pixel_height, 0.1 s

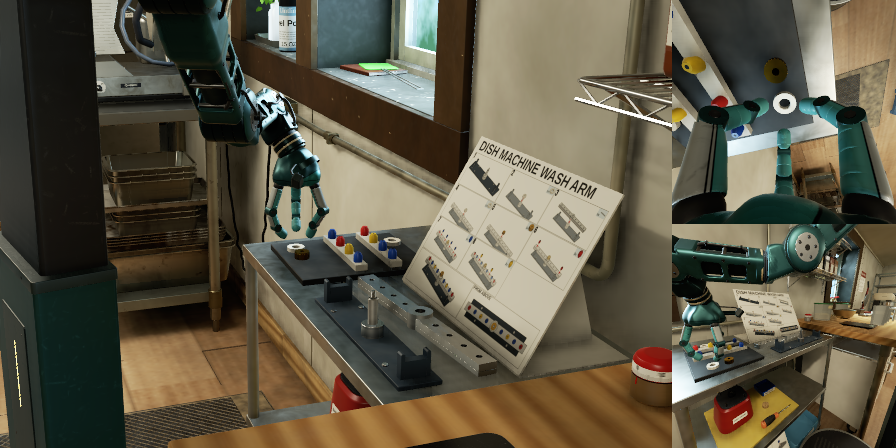R -72 564 1798, 0 100 -1, -89 0 45, 43, tips 0 -30 152, 26 15 152, -26 15 152. Base. Camera 621, 0 29 96, 100 -1 0

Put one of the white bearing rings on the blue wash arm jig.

R295236039500500500501t500500500i500500500m500500500
